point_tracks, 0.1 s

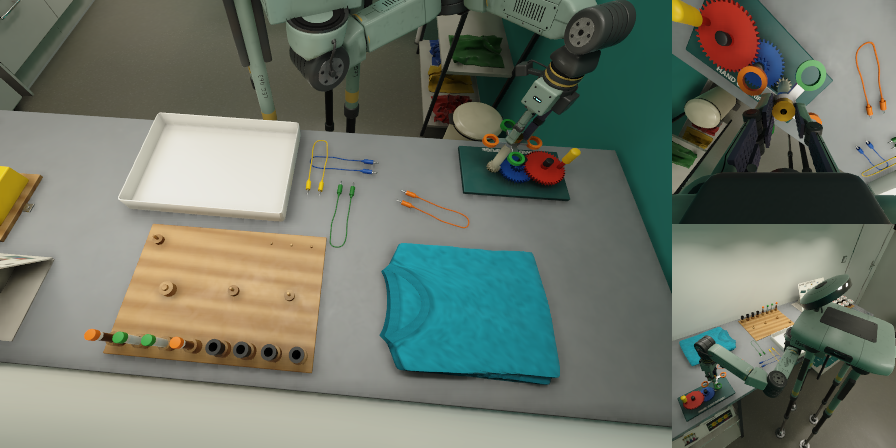R 432 -216 730, 0 44 90, -81 53 -26, 27. Base. Camera 720, 0 -44 -90
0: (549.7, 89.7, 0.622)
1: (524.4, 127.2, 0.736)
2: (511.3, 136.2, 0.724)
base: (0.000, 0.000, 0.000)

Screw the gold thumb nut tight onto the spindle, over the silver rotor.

0: (549.7, 91.1, 0.622)
1: (525.6, 127.1, 0.737)
2: (510.1, 138.8, 0.722)
